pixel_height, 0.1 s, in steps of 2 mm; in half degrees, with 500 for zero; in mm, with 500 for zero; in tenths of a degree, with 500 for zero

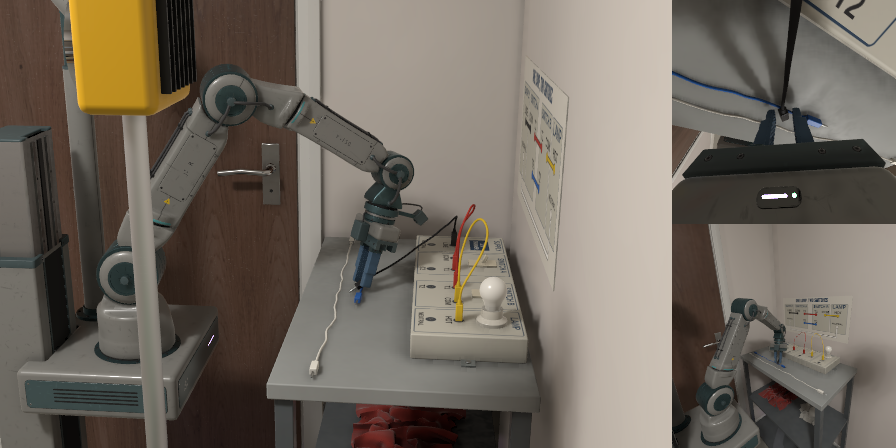R 52 597 1601, -25 96 -12, 41 0 -91, 24. Base. Camera 1482, 0 29 96, 100 0 0

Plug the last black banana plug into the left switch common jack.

R362277443500500500479 B500500500
